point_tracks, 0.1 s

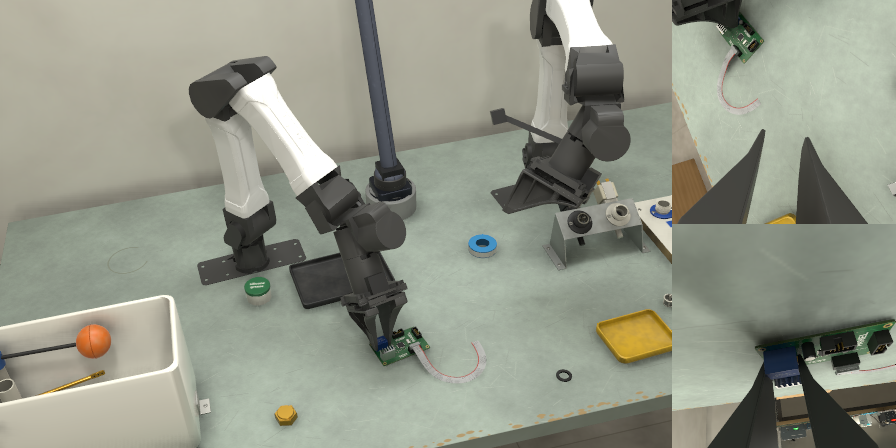R 72 190 1327, 32 95 1, 91 -31 27, 20. L 280 -30 1304, -42 84 35, 46 -14 88, 28. Camera 984, -8 -79 -61
0: (356.1, 270.0, 1.325)
1: (368.3, 344.4, 1.321)
2: (390.5, 335.8, 1.332)
10: (549.4, 138.4, 1.261)
11: (514.7, 202.3, 1.325)
12: (506.7, 205.9, 1.283)

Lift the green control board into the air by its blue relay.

0: (355.1, 267.8, 1.324)
1: (369.7, 341.3, 1.322)
2: (386.4, 334.9, 1.331)
10: (547.8, 139.1, 1.259)
11: (512.2, 202.5, 1.323)
12: (504.3, 206.3, 1.281)
